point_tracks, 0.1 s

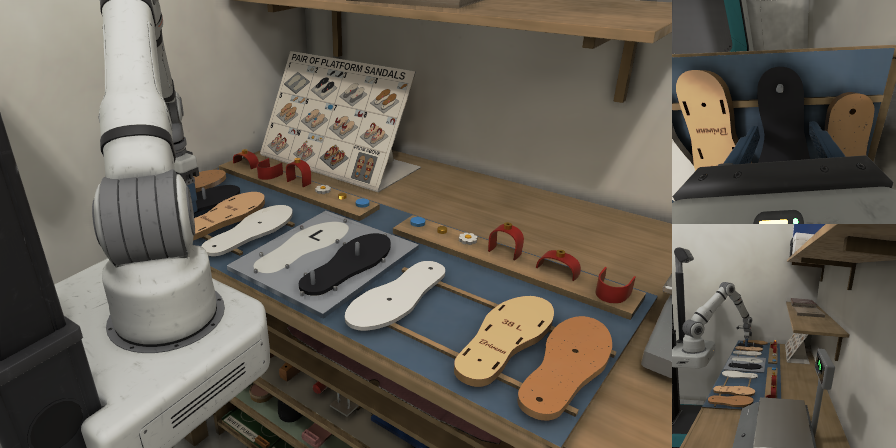R -355 -48 1356, 3 88 48, -79 -27 55, 71. Base. Camera 1390, -3 -88 -48
0: (170.8, 152.8, 1.299)
1: (192.6, 207.1, 1.331)
2: (166.7, 196.9, 1.381)
base: (0.000, 0.000, 0.000)

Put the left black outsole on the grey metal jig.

0: (171.3, 155.9, 1.302)
1: (193.0, 209.9, 1.335)
2: (167.2, 199.6, 1.385)
